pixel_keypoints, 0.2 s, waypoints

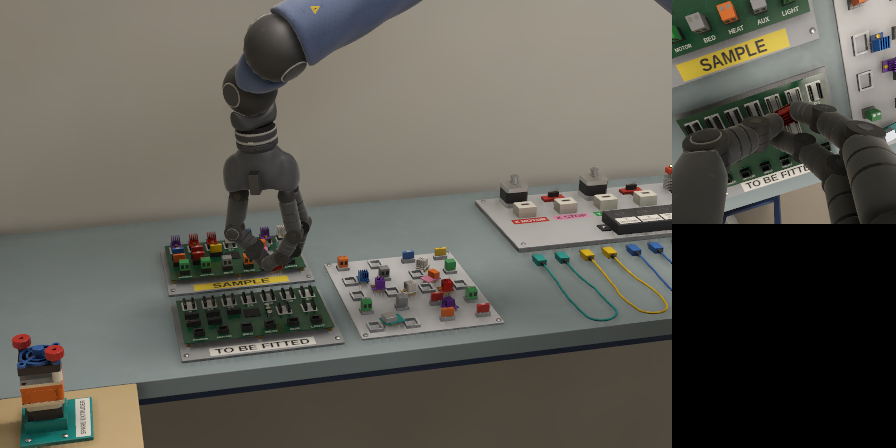R -96 49 1671, 9 91 41, 99 -2 -17, 0, tips 0 -12 176, 15 14 178, -15 -3 172. Base. Camera 774, -1 -92 -39

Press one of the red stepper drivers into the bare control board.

R408440494411551495424547499t500530483i500470485m500490494 B500500500
